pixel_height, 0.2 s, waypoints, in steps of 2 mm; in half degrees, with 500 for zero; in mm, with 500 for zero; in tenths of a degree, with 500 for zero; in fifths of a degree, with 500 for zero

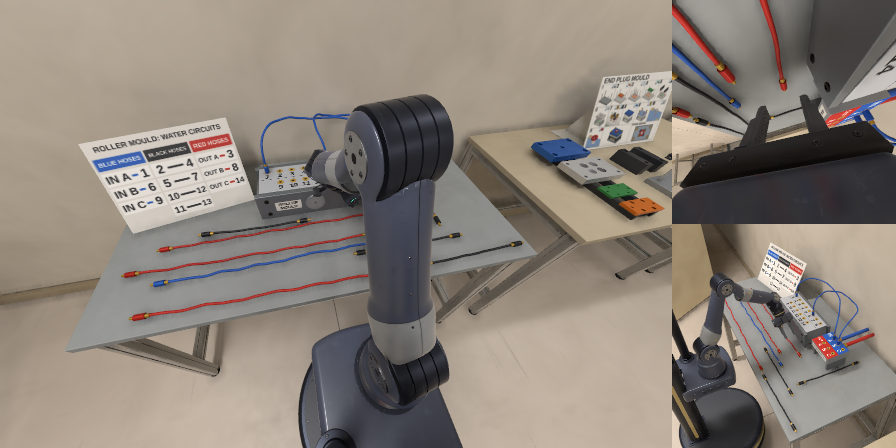R 89 518 535, 57 77 28, -34 -10 94, 46. Base. Head -11 50. Camera 1425, 0 77 64, 100 0 0

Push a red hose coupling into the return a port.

R363203444504489491500
